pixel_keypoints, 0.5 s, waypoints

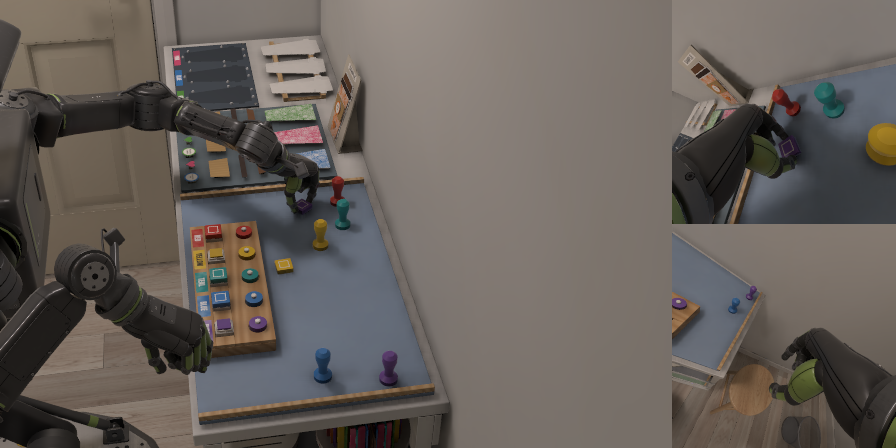R -222 203 1376, -1 78 62, 100 -2 4, 27, tips 15 18 124, 15 76 126, 6 43 74, -10 40 66, -22 39 59. L -70 -45 2010, 0 78 63, -68 46 -57, 15, tips 15 -24 125, 15 -66 126, 7 -43 71, -10 -40 63, -21 -39 57. Base. Camera 2046, 1 -78 -62

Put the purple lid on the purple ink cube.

R337618500331709500360708500t500500500i501500500m500500499r500500500l500500500 L454399466452474470460469465t502484496i502515495m500500495r500500495l500500496 B500500500
